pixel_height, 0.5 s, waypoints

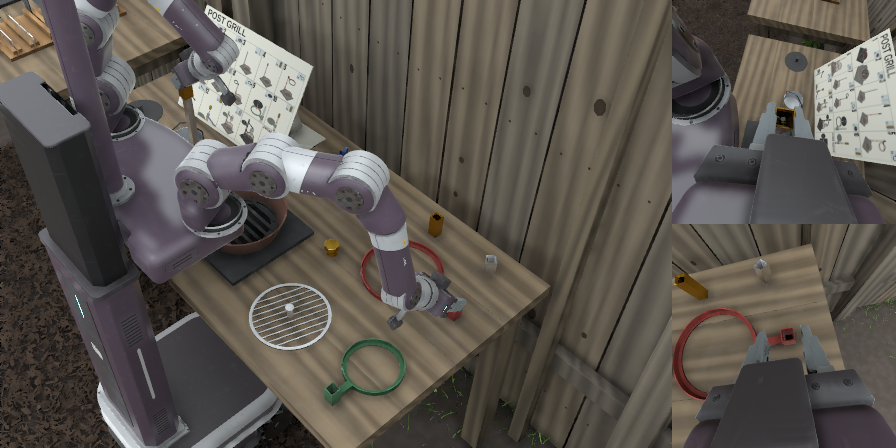R 244 1343 1057, 54 69 48, 66 1 -75, 47. L -349 1063 1461, -50 68 55, 75 1 67, 24. Base. Camera 1427, 0 73 69, 100 0 0

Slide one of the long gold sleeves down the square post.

R449296084 L192139183500500499490 B500500500
